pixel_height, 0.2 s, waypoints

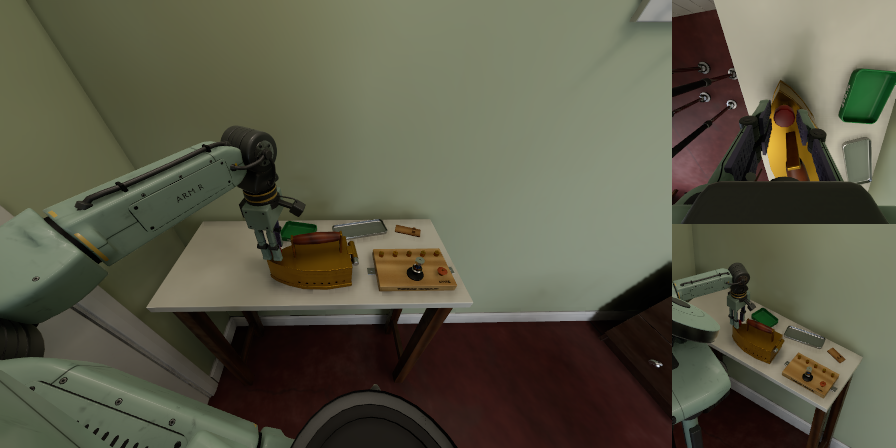R -148 402 374, 0 100 0, 13 0 99, 33. Base. Camera 521, 0 66 75, 100 0 0

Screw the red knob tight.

R274246119500441499500 B500500500
